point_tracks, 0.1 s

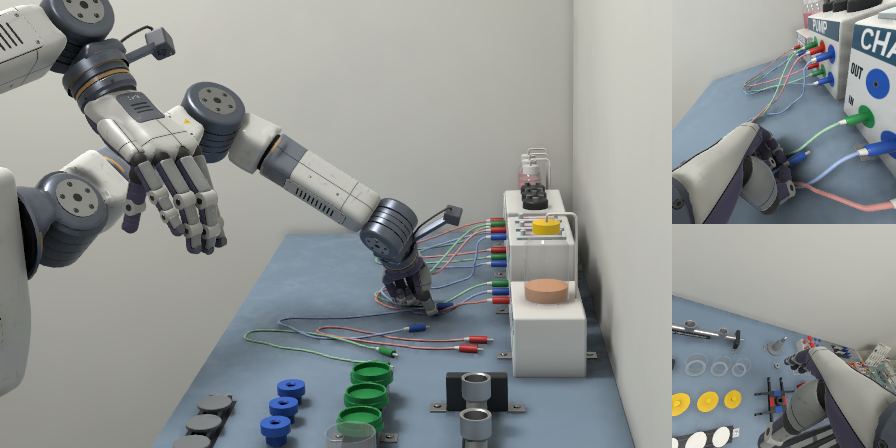R -161 5 1091, 5 97 25, 78 12 -61, 96, tips 15 -12 123, 21 106 124, 4 106 125, -13 107 122, -28 104 102. L 160 148 1865, 38 89 25, 8 24 -97, 0, tips 18 -36 106, 18 -57 108, 6 -43 74, -10 -40 66, -21 -39 60. Base. Camera 614, -5 -97 -25
0: (159.0, 105.5, 1.061)
1: (130.1, 220.8, 1.127)
2: (212.3, 235.4, 1.055)
3: (0.015, -0.012, 0.123)
4: (0.021, 0.106, 0.124)
5: (0.004, 0.106, 0.125)
6: (-0.013, 0.107, 0.122)
7: (-0.028, 0.104, 0.102)
10: (405.1, 248.3, 1.834)
11: (432.3, 313.9, 1.855)
12: (430.4, 310.0, 1.874)
13: (0.018, -0.036, 0.106)
14: (0.018, -0.057, 0.108)
15: (0.006, -0.043, 0.074)
16: (-0.010, -0.040, 0.066)
17: (-0.021, -0.039, 0.060)
base: (0.000, 0.000, 0.000)

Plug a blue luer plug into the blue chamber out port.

0: (159.4, 105.5, 1.061)
1: (130.4, 220.8, 1.127)
2: (212.5, 235.4, 1.056)
10: (405.2, 248.7, 1.834)
11: (432.4, 314.3, 1.855)
12: (430.4, 310.5, 1.875)
13: (0.017, -0.037, 0.106)
14: (0.019, -0.052, 0.108)
15: (0.007, -0.044, 0.075)
